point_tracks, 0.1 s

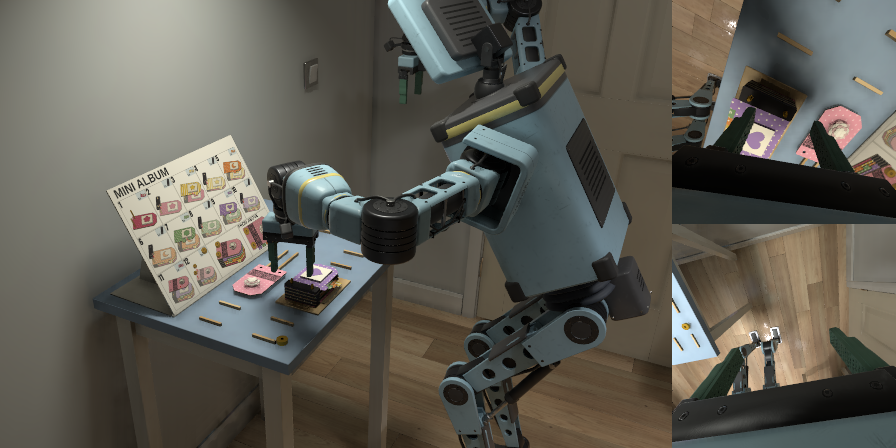R 221 -382 2002, 0 90 44, 45 -39 80, 110. L -96 96 1476, 1 90 44, -97 -10 23, 70. Base. Camera 813, 0 -90 -44
0: (411.9, 52.9, 1.950)
1: (401.6, 99.2, 1.950)
2: (417.6, 88.8, 2.054)
10: (289.2, 217.4, 1.424)
11: (271.6, 264.7, 1.487)
12: (310.9, 269.6, 1.466)
base: (0.000, 0.000, 0.000)

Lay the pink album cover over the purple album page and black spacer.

0: (411.8, 53.0, 1.950)
1: (401.6, 99.2, 1.950)
2: (417.6, 88.9, 2.054)
10: (279.0, 214.0, 1.434)
11: (262.7, 263.9, 1.485)
12: (299.7, 263.0, 1.488)
